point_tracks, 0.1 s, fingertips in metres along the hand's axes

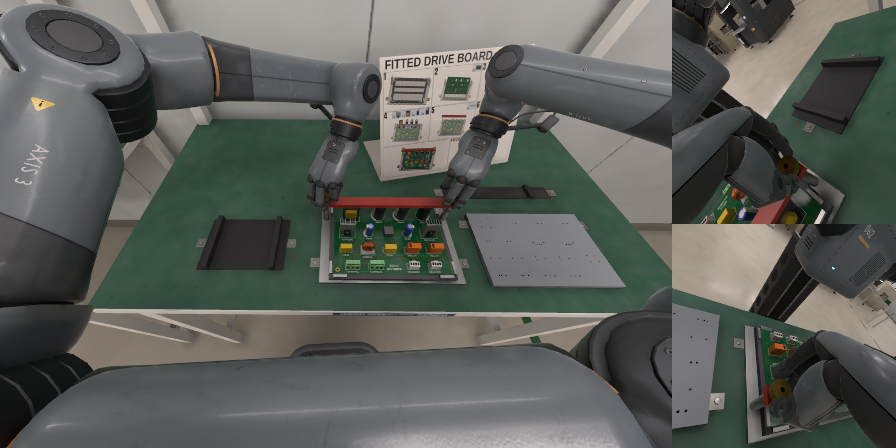R 275 -63 514, 0 56 83, -56 69 -46, 19, tips 15 29 123, 25 66 125, 6 63 124, -13 41 57. L -23 -65 513, 1 55 84, 45 -75 49, 19, tips 17 -29 123, 25 -66 124, 6 -63 124, -13 -41 59. Base. Head -3 56. Camera 476, 0 -56 -83
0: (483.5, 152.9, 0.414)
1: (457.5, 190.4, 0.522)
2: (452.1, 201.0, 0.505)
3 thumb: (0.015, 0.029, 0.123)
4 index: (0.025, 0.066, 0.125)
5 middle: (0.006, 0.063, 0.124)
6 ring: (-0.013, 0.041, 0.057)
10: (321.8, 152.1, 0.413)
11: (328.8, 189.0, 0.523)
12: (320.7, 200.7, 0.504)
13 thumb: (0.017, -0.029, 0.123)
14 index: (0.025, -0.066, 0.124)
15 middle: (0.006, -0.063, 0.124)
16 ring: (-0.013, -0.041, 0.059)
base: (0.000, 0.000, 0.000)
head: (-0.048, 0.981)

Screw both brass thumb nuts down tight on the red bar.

0: (485.0, 152.4, 0.412)
1: (459.1, 193.3, 0.516)
2: (451.7, 197.1, 0.509)
3 thumb: (0.020, 0.058, 0.113)
4 index: (0.024, 0.050, 0.120)
5 middle: (0.006, 0.051, 0.119)
10: (321.9, 152.5, 0.412)
11: (328.6, 192.5, 0.517)
12: (320.3, 197.7, 0.509)
13 thumb: (0.020, -0.055, 0.114)
14 index: (0.024, -0.053, 0.121)
15 middle: (0.006, -0.052, 0.119)
16 ring: (-0.013, -0.041, 0.058)
